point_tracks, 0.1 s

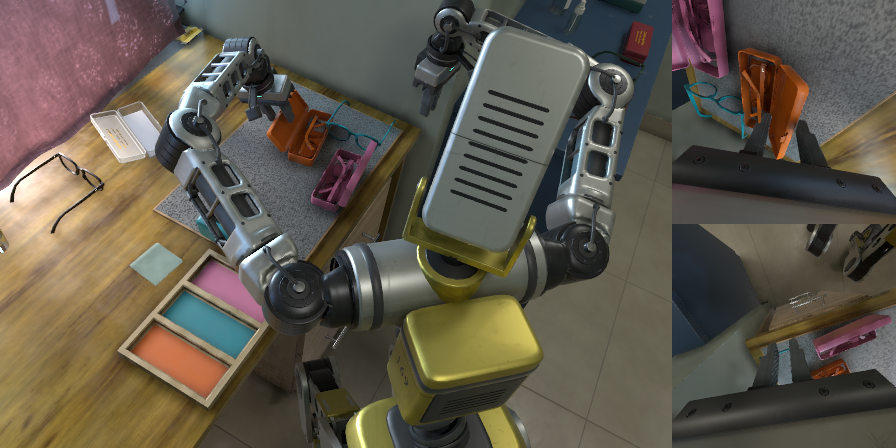R 189 -240 1202, -10 62 78, -58 60 -55, 16. L -123 -240 1300, 26 39 88, -93 -14 34, 36. Base. Camera 961, 10 -62 -78
0: (441.3, 56.4, 1.108)
1: (431.6, 101.3, 1.212)
2: (422.8, 110.0, 1.192)
10: (259.0, 81.5, 1.194)
11: (268.3, 113.5, 1.309)
12: (290.9, 115.4, 1.290)
base: (0.000, 0.000, 0.000)

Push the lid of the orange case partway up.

10: (268.3, 81.0, 1.185)
11: (273.2, 112.1, 1.301)
12: (296.4, 115.5, 1.285)
